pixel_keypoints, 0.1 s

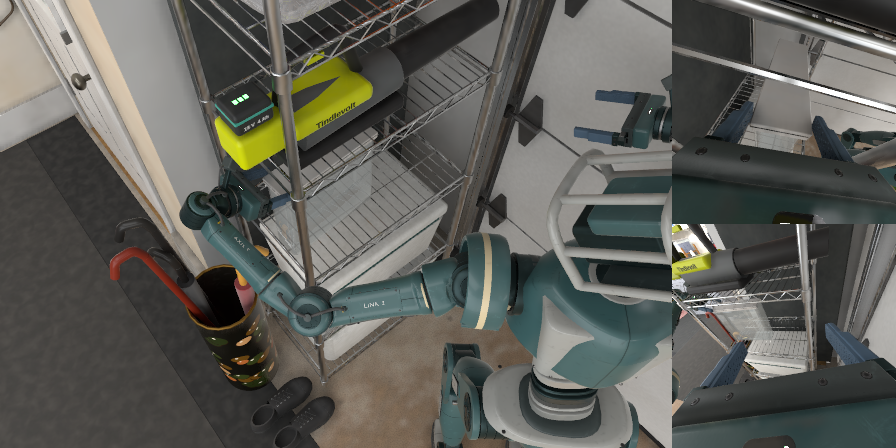R 517 -223 1153, -77 -25 58, 56 -70 44, 110. L -132 -89 1269, 68 -30 67, 68 61 -41, 82. Camera 1284, -3 -55 -84

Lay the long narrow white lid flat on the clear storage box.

R817348500 L397460499458463496423415503
